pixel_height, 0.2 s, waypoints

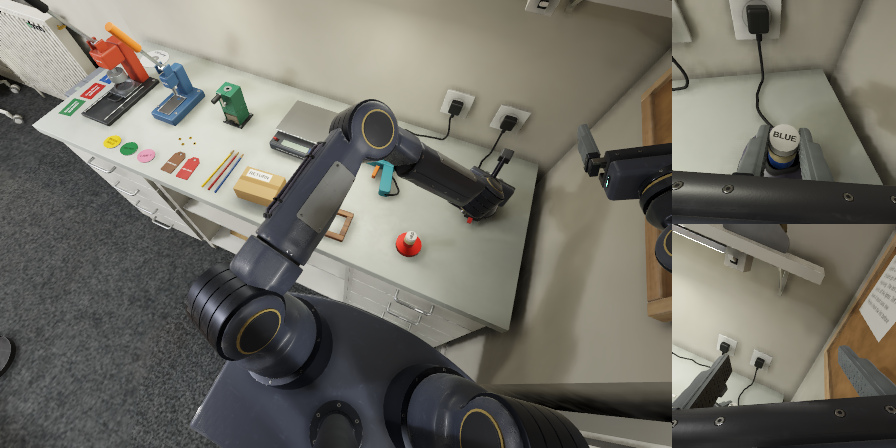R 420 302 318, 26 18 95, 89 -42 -17, 110. L 425 661 497, 53 56 64, 77 0 -64, 28. Camera 778, 0 88 48, 100 0 0

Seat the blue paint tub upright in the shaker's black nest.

R638125475500500500500 L491179115500500500516
